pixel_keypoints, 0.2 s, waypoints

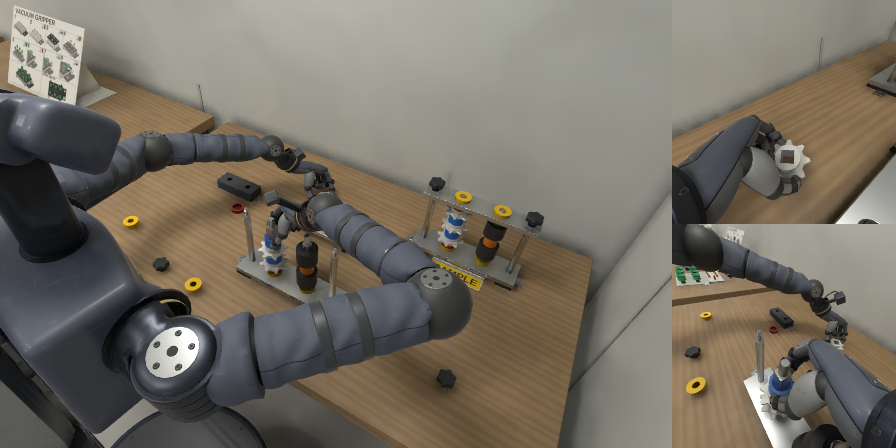R -144 28 989, -51 66 55, -12 -69 71, 31, tips 15 22 124, 24 68 125, 6 68 125, -11 43 56, -22 42 51. L -38 -82 1296, 29 89 36, -72 45 -52, 33, tips 16 -14 124, 15 -78 125, 7 -44 70, -10 -40 62, -21 -39 56. Camera 849, 4 -73 -69

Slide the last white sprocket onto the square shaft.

R461468505437529510437512499t501516496i499492498m500491497r500500500l500500500 L474403501482463503491455497t501477496i502522495m500500497r500500497l501500499
